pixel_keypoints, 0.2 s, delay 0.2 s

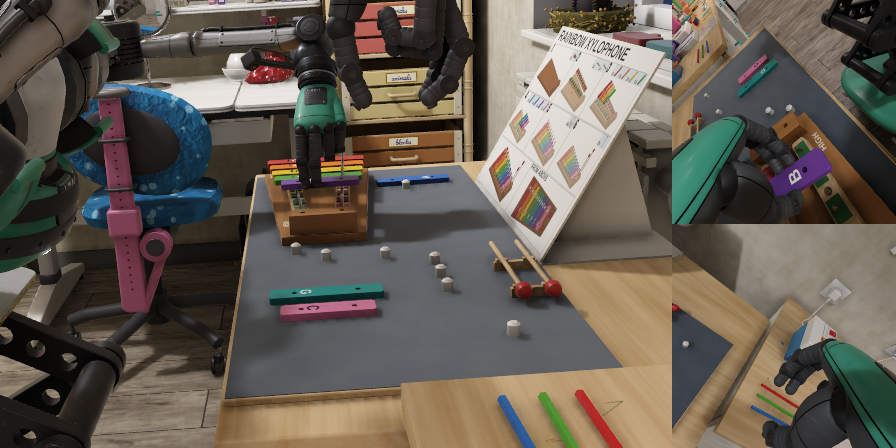R 46 -103 680, 5 95 29, 100 -6 3, 36, tips 15 21 124, 24 73 125, 6 72 125, -10 40 66, -21 39 60. L -37 -71 1332, 5 95 30, 0 -30 95, 23, tips 16 -28 124, 23 -67 125, 6 -67 125, -10 -42 56, -22 -42 51. Camera 403, -5 -95 -29

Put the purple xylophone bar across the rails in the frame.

R553100500t500501500i500499500m500500500r500500500l500500500 L471317502475431496475438506t501488497i499506499m500506498r500500501l501501501
